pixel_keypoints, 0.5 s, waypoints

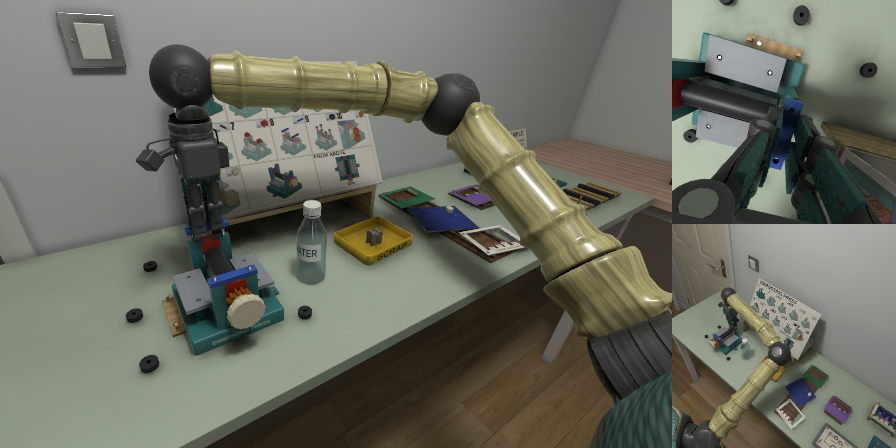R -231 -9 607, -5 87 49, -54 -44 72, 15. Base. Camera 458, 5 -87 -49

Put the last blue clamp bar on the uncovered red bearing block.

R360404510372505513368495506
